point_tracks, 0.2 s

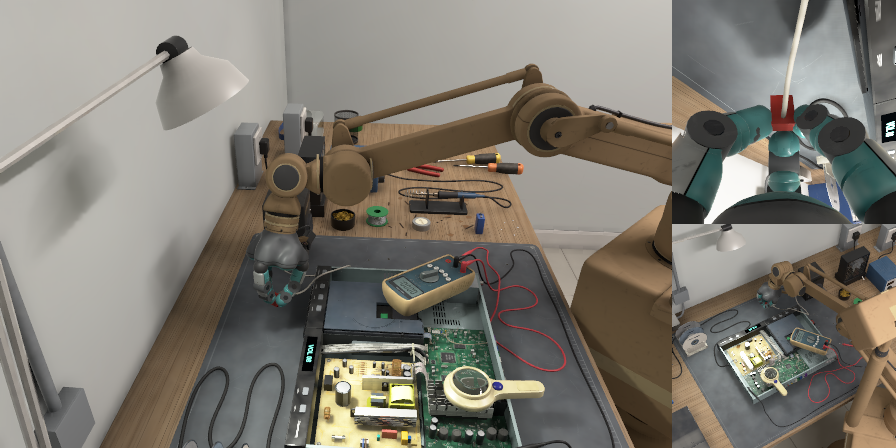R -114 126 968, -14 97 21, 50 25 -83, 9, tips 0 -19 119, 15 8 121, -7 4 116. Camera 1471, 0 -86 -51
0: (279.6, 228.7, 0.943)
1: (268.4, 290.2, 0.980)
2: (274.7, 296.0, 0.956)
3: (0.000, -0.019, 0.119)
4: (0.015, 0.008, 0.121)
5: (-0.007, 0.004, 0.116)

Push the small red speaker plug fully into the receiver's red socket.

0: (290.3, 213.3, 0.956)
1: (280.4, 275.6, 0.989)
2: (285.5, 279.1, 0.973)
3: (0.000, -0.009, 0.112)
4: (-0.001, 0.000, 0.109)
5: (-0.002, 0.001, 0.111)
